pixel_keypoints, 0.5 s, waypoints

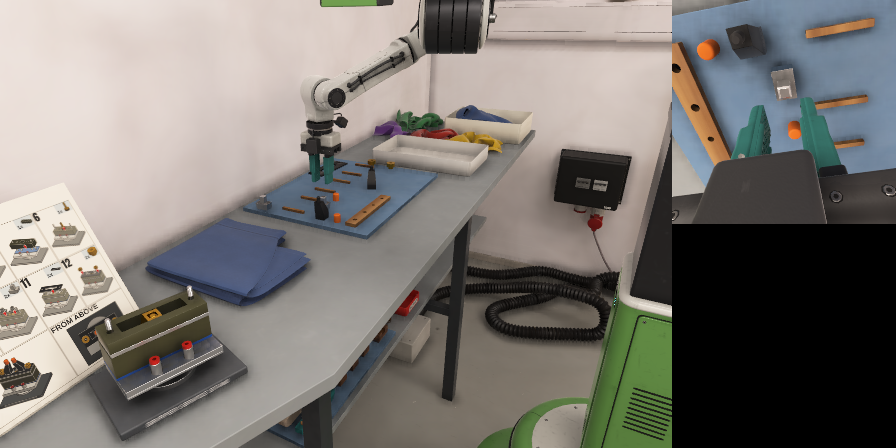R -36 -123 1310, 3 91 42, -87 -18 46, 29. Base. Camera 1397, -3 -91 -42

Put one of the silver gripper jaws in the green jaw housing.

R484396519493462519479457519 B500500500
